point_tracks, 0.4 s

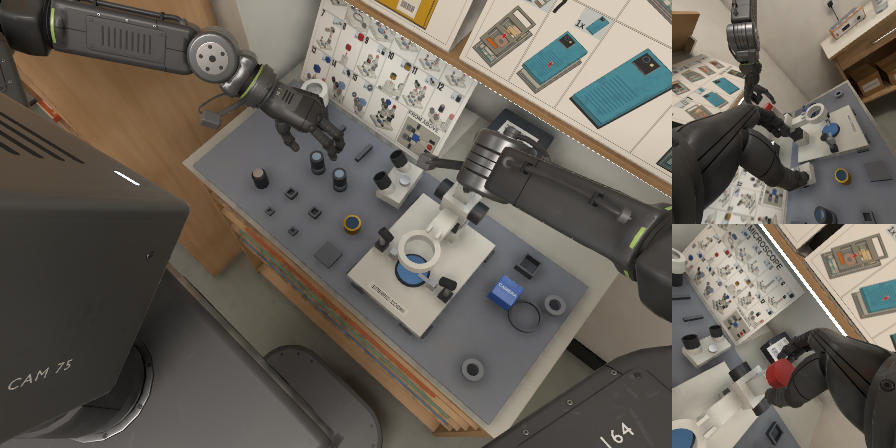R 214 -80 722, 4 41 91, 39 -85 36, 41, tips 12 12 104, 20 66 106, 6 66 106, -9 34 53, -19 33 48. L -35 -120 733, 29 49 83, -89 -18 42, 59, tips 13 -3 104, 20 -75 106, 5 -75 105, -8 -34 55, -17 -33 50. Base. Camera 883, -5 -42 -91
0: (492.4, 125.7, 0.612)
1: (466.2, 187.9, 0.710)
2: (477.1, 156.3, 0.733)
3: (0.012, 0.012, 0.104)
4: (0.020, 0.066, 0.106)
5: (0.006, 0.066, 0.106)
6: (-0.009, 0.034, 0.053)
7: (-0.019, 0.033, 0.048)
10: (284.9, 93.7, 0.634)
11: (292.1, 145.0, 0.750)
12: (335.5, 150.6, 0.717)
13: (0.013, -0.003, 0.104)
14: (0.020, -0.075, 0.106)
15: (0.005, -0.075, 0.105)
16: (-0.008, -0.034, 0.055)
17: (-0.017, -0.033, 0.050)
base: (0.000, 0.000, 0.000)

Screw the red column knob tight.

0: (493.1, 124.3, 0.612)
1: (481.3, 186.9, 0.709)
2: (463.8, 155.2, 0.734)
5: (0.006, 0.067, 0.106)
6: (-0.009, 0.034, 0.055)
7: (-0.018, 0.033, 0.049)
10: (284.9, 93.7, 0.634)
11: (291.9, 145.0, 0.750)
12: (335.5, 150.6, 0.717)
13: (0.013, -0.002, 0.104)
15: (0.005, -0.076, 0.105)
17: (-0.018, -0.033, 0.049)
